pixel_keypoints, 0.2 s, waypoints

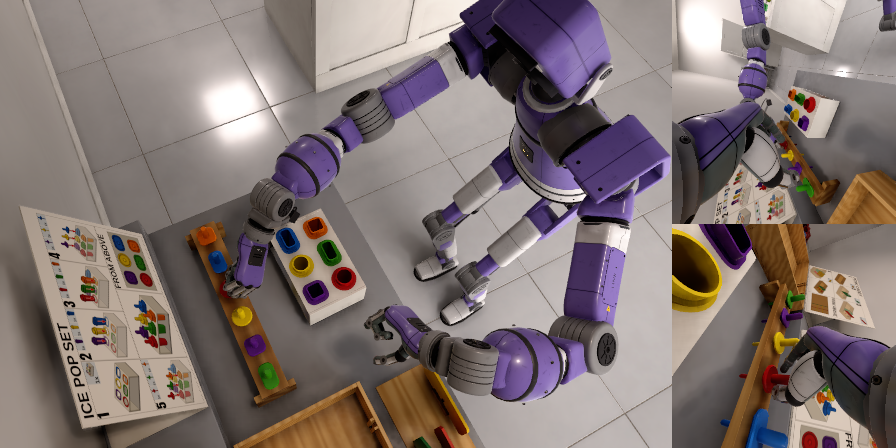R -226 130 1185, -66 43 62, 17 89 -43, 13, tips 16 27 124, 16 65 125, 6 44 73, -10 40 65. L 71 214 1004, -62 46 63, 22 88 -42, 32, tips 15 -14 124, 15 -80 126, 7 -43 74, -10 -40 66. Base. Camera 1234, 3 -44 -90

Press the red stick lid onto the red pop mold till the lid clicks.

R426558505393578505394603503t499497501i499504501m500500502r500500501 L585639500541696499534651501t500500500i500500500m500500499r500500500 B500500500
